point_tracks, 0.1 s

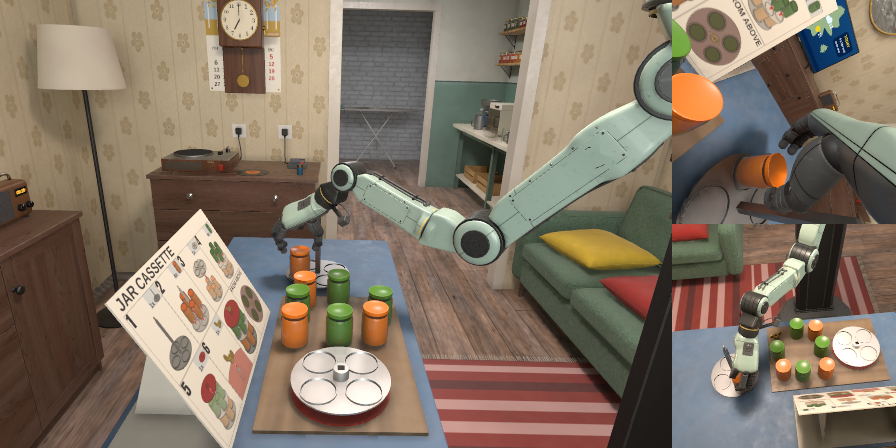R -100 59 1189, -4 71 70, -100 -2 -3, 67, tips 19 13 149, 31 99 150, 8 99 150, -13 49 77. Base. Camera 563, 2 -94 -33
0: (297.6, 212.9, 1.105)
1: (314.4, 244.8, 1.190)
2: (282.6, 244.3, 1.187)
3: (0.019, 0.013, 0.149)
4: (0.031, 0.099, 0.150)
5: (0.008, 0.099, 0.150)
6: (-0.013, 0.049, 0.077)
base: (0.000, 0.000, 0.000)

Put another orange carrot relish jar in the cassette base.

0: (297.1, 205.8, 1.067)
1: (313.3, 239.0, 1.155)
2: (280.9, 239.1, 1.148)
3: (0.020, 0.013, 0.149)
4: (0.031, 0.098, 0.150)
5: (0.008, 0.100, 0.150)
6: (-0.013, 0.049, 0.079)
